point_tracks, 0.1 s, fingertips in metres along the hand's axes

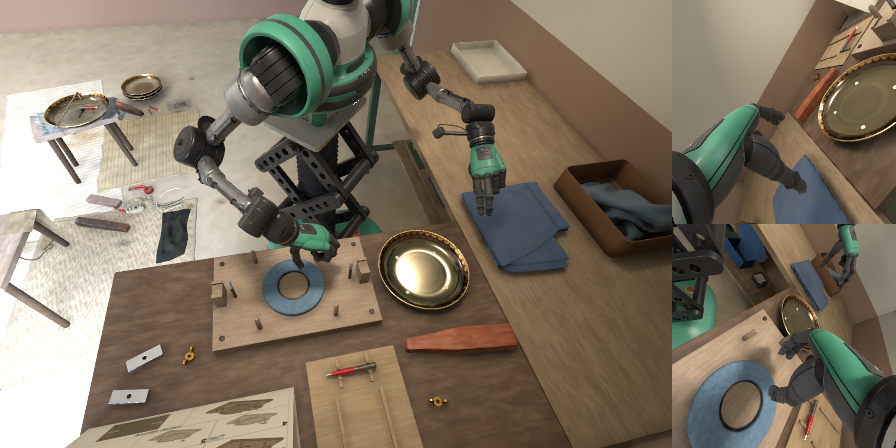R -52 83 815, 3 72 69, 90 -32 30, 53, tips 15 13 124, 23 80 125, 7 81 125, -10 40 66, -21 39 59. L 374 -61 885, 22 86 46, 18 -50 85, 96, tips 15 12 123, 24 -105 124, 6 -106 125, -10 -40 66, -21 -39 60. Base. Camera 796, 2 -60 -80
0: (309.1, 221.4, 0.732)
1: (298.8, 263.4, 0.804)
2: (326.8, 252.6, 0.826)
3 thumb: (0.015, 0.013, 0.124)
4 index: (0.023, 0.080, 0.125)
5 middle: (0.007, 0.081, 0.125)
6 ring: (-0.010, 0.040, 0.066)
7 little: (-0.021, 0.039, 0.059)
10: (478.6, 154.8, 0.830)
11: (476.1, 189.9, 0.934)
12: (484.1, 209.5, 0.836)
13 thumb: (0.015, 0.012, 0.123)
14 index: (0.024, -0.105, 0.124)
15 middle: (0.006, -0.106, 0.125)
16 ring: (-0.010, -0.040, 0.066)
17 little: (-0.021, -0.039, 0.060)
base: (0.000, 0.000, 0.000)

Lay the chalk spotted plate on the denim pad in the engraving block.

0: (309.0, 221.3, 0.732)
1: (298.8, 263.3, 0.804)
2: (326.8, 252.6, 0.826)
4 index: (0.023, 0.080, 0.126)
10: (465.5, 159.1, 0.816)
11: (462.0, 193.8, 0.923)
12: (460.6, 214.9, 0.830)
14 index: (0.023, -0.106, 0.124)
